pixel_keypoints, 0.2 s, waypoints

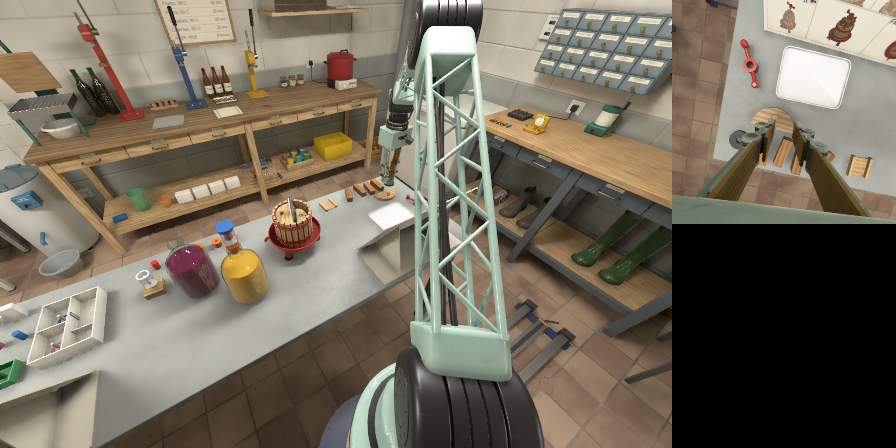R 249 -228 1197, -1 73 68, -81 40 -44, 36. Camera 1588, 0 -72 -70

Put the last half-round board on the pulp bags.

R557401526557431524548436527
